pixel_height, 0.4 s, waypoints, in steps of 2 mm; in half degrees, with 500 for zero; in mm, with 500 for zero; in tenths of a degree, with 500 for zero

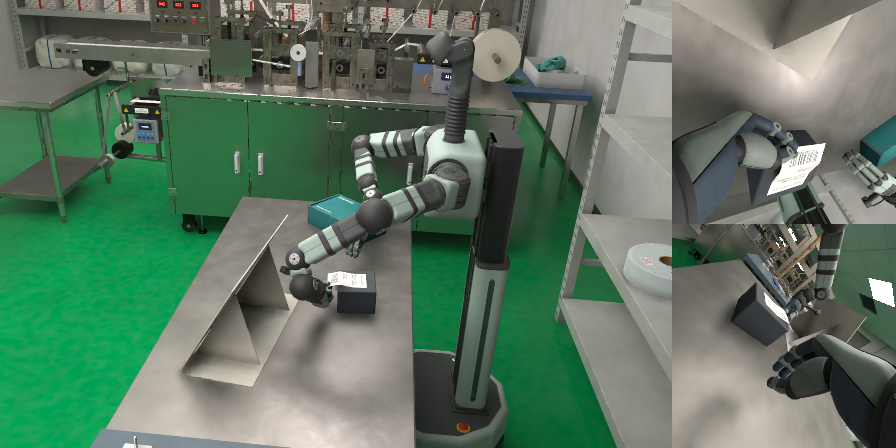R 95 954 1746, -16 93 -33, -41 -37 -84, 8, tips 12 29 105, 17 50 105, 3 49 105, -10 50 102. L 7 936 1523, 42 -1 91, 0 -100 -2, 0, tips 13 -38 104, 20 -43 104, 5 -45 105, -8 -34 52. Base. Camera 1814, 1 44 90, 100 -3 0

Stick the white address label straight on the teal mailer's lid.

R355253430500500500501t500500500i500500500m500500500r500500500 L328274455t501491496i498505498m500508497r500500497 B500500500
